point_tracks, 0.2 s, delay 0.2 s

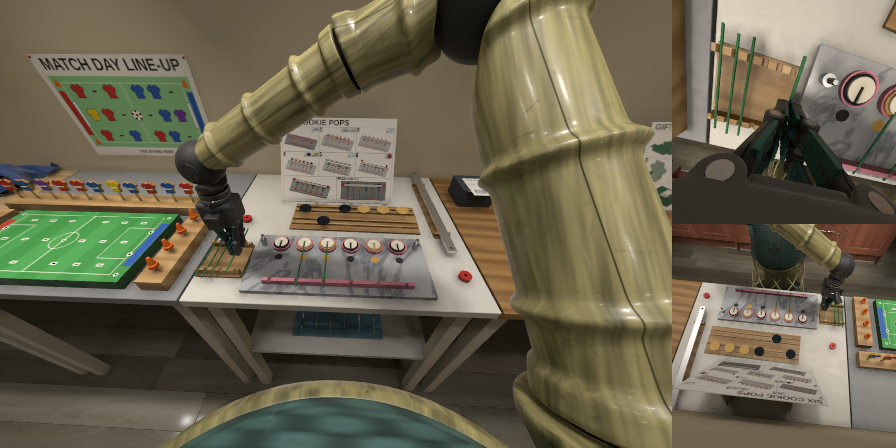R -260 53 589, 0 75 66, 100 3 -4, 3. Camera 503, 0 -76 -66
0: (220.4, 207.0, 0.509)
1: (231.7, 243.2, 0.589)
2: (240.2, 243.5, 0.588)

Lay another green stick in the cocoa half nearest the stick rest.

0: (257.9, 213.3, 0.502)
1: (264.8, 249.3, 0.581)
2: (272.4, 249.6, 0.581)
